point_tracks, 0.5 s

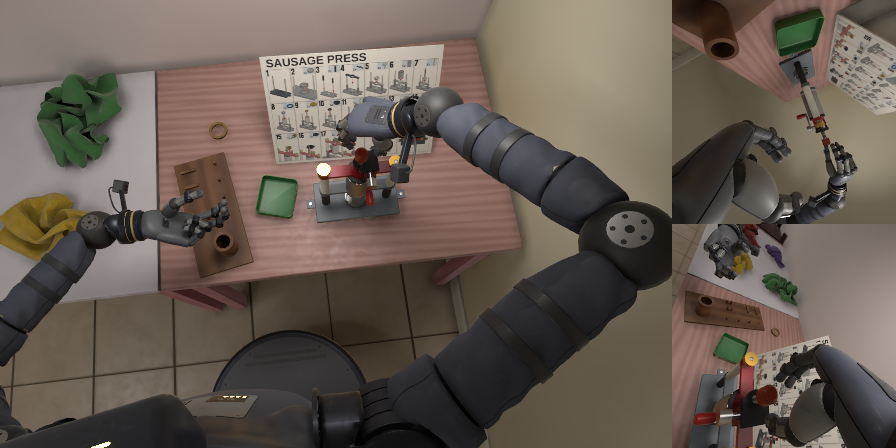R 55 -147 886, 3 22 98, -92 -38 11, 40, tips 15 19 124, 24 74 125, 8 74 125, -10 40 63, -22 40 57. L -240 -43 894, 80 -41 -44, -58 -37 -72, 45, tips 15 -17 125, 24 -77 125, 6 -77 125, -10 -40 66, -22 -39 59. Base. Camera 1869, 0 -27 -96
0: (366.3, 117.2, 0.769)
1: (378.5, 150.7, 0.883)
2: (349.3, 139.3, 0.890)
3: (0.015, 0.019, 0.124)
4: (0.024, 0.074, 0.125)
5: (0.008, 0.074, 0.125)
6: (-0.010, 0.040, 0.063)
7: (-0.022, 0.040, 0.057)
10: (168.3, 226.4, 0.946)
11: (195.3, 193.7, 0.870)
12: (221.9, 207.4, 0.917)
13: (0.015, -0.017, 0.125)
14: (0.024, -0.077, 0.125)
15: (0.006, -0.077, 0.125)
16: (-0.010, -0.040, 0.066)
17: (-0.022, -0.039, 0.059)
base: (0.000, 0.000, 0.000)

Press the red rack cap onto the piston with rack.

0: (422.9, 98.5, 0.711)
1: (428.0, 137.0, 0.825)
2: (396.4, 124.9, 0.832)
4: (0.024, 0.073, 0.125)
5: (0.007, 0.074, 0.125)
6: (-0.010, 0.040, 0.066)
7: (-0.022, 0.040, 0.059)
10: (168.6, 226.5, 0.946)
11: (195.5, 193.8, 0.870)
12: (222.1, 207.5, 0.917)
13: (0.015, -0.016, 0.125)
16: (-0.010, -0.040, 0.065)
17: (-0.021, -0.039, 0.059)
